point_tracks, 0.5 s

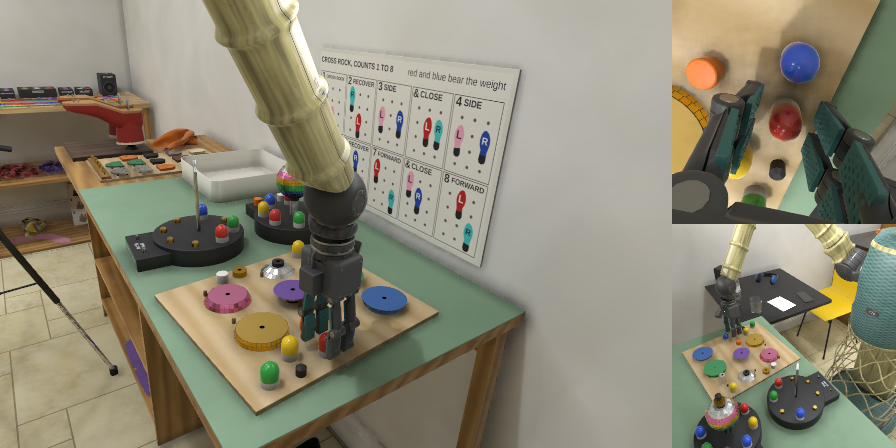R -14 173 714, -5 92 39, 69 32 -65, 45. Camera 1305, 5 -92 -39
0: (330.2, 266.0, 0.667)
1: (312.6, 323.7, 0.735)
2: (340.9, 343.4, 0.693)

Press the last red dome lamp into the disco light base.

0: (329.2, 273.6, 0.670)
1: (312.0, 330.3, 0.738)
2: (340.1, 350.3, 0.696)
